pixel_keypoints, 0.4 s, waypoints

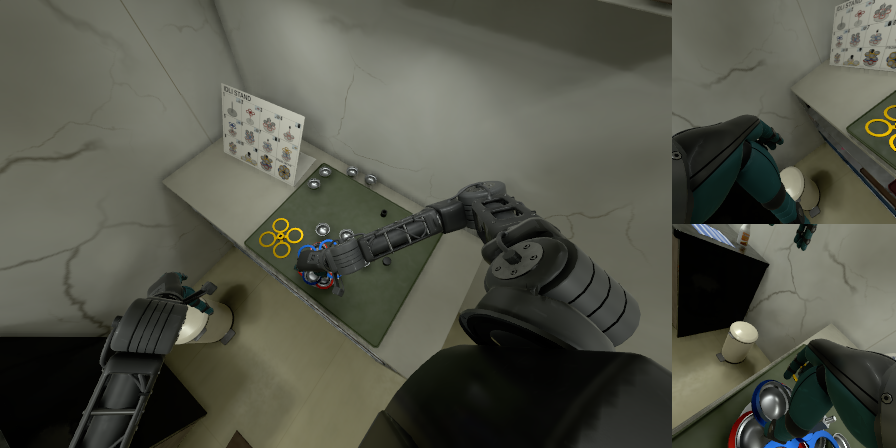R -79 157 727, -1 45 89, -97 -22 10, 42, tips 15 7 125, 15 86 126, 7 43 74, -10 40 66. L -346 172 548, 0 45 89, 76 57 -29, 96, tips 15 12 123, 21 -106 124, 4 -106 125, -13 -107 122. Base. Camera 1673, 0 -45 -89

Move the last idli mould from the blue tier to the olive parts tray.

R472556521483575519468569517t500506500i500494500m500500500r500500499 L325587500 B500500500
